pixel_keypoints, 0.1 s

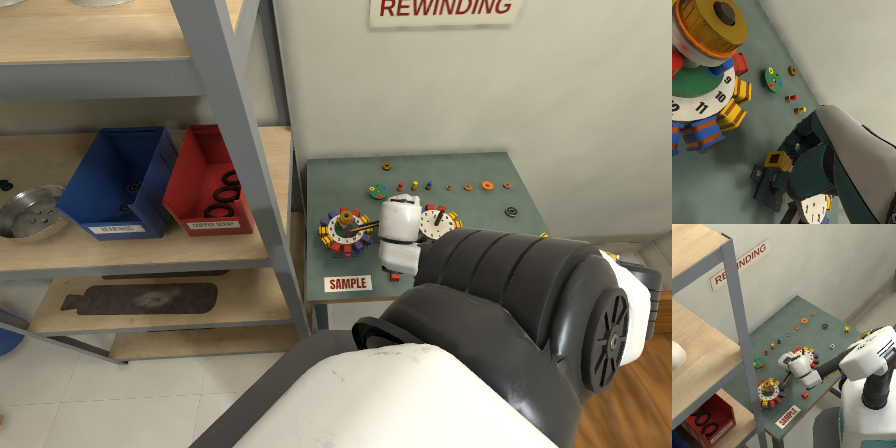R 169 8 778, 35 51 78, -3 -83 56, 8, tips 15 30 124, 16 60 125, 7 45 63, -10 42 56, -22 42 51. Base. Head -45 55. Camera 1528, 0 -57 -82

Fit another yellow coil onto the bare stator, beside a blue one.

R559463501569508504568498498t501504499i501495499m500499500r499500501l500500500 B500500500
